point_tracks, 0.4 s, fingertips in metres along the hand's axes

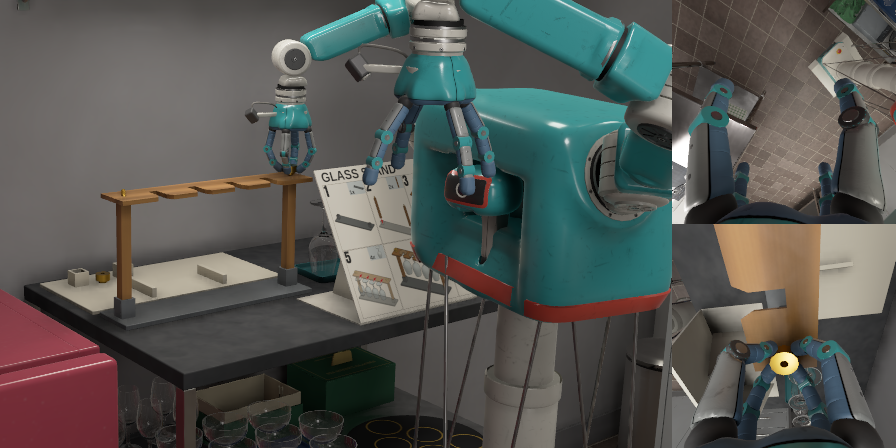R -91 -113 2210, -2 98 22, 20 -21 96, 25, tips 0 -19 123, 19 0 122, 0 20 123, -19 0 122. L 102 -57 1204, -3 97 23, -43 -22 87, 126, tips 0 73 123, 73 0 123, 0 -73 123, -73 0 123. Base. Camera 656, 3 -97 -23
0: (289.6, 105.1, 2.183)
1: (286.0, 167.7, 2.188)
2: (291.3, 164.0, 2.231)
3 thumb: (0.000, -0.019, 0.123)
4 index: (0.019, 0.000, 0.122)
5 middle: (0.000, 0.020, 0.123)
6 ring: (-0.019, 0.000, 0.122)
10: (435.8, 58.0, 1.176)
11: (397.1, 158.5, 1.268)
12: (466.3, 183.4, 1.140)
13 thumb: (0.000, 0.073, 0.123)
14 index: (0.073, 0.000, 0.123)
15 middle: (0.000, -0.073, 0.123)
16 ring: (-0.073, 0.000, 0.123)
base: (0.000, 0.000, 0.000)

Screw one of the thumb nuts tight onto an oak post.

0: (290.1, 105.2, 2.183)
1: (278.7, 166.9, 2.196)
2: (299.1, 164.9, 2.224)
3 thumb: (0.000, -0.021, 0.123)
4 index: (0.021, 0.000, 0.122)
5 middle: (0.000, 0.022, 0.123)
6 ring: (-0.022, 0.000, 0.122)
10: (435.6, 58.2, 1.176)
11: (397.0, 158.7, 1.267)
12: (466.2, 183.7, 1.140)
